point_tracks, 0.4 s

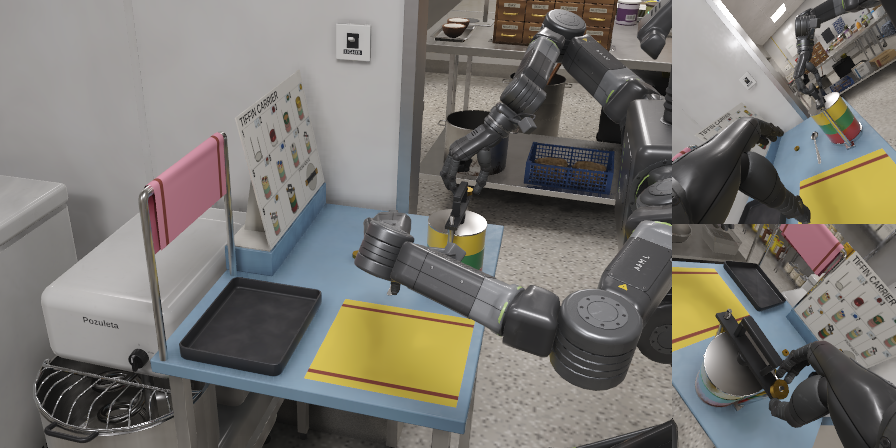R 277 -75 1536, 0 89 46, -100 4 -7, 29, tips 15 25 125, 24 69 125, 6 68 125, -10 40 65, -21 39 59. L 105 58 1242, 6 55 84, -10 84 -54, 96, tips 15 12 123, 21 -106 124, 4 -106 125, -13 -107 122, -28 -104 102. Base. Camera 1642, 0 -89 -45
0: (470.0, 134.3, 1.481)
1: (476.4, 187.2, 1.537)
2: (453.8, 187.9, 1.534)
3: (0.015, 0.025, 0.125)
4: (0.024, 0.069, 0.125)
5: (0.006, 0.068, 0.125)
6: (-0.010, 0.040, 0.065)
7: (-0.021, 0.039, 0.059)
10: (397.2, 218.3, 1.142)
11: (394.2, 286.5, 1.211)
12: (398.1, 228.5, 1.274)
13: (0.015, 0.012, 0.123)
14: (0.021, -0.106, 0.124)
15: (0.004, -0.106, 0.125)
16: (-0.013, -0.107, 0.122)
17: (-0.028, -0.104, 0.102)
base: (0.000, 0.000, 0.000)

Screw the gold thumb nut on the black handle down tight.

0: (469.5, 134.1, 1.481)
1: (474.4, 186.7, 1.540)
2: (454.9, 188.6, 1.531)
3: (0.015, 0.029, 0.125)
4: (0.024, 0.066, 0.125)
5: (0.006, 0.065, 0.125)
6: (-0.010, 0.040, 0.066)
10: (396.9, 218.7, 1.142)
11: (394.0, 286.9, 1.211)
12: (397.9, 228.8, 1.273)
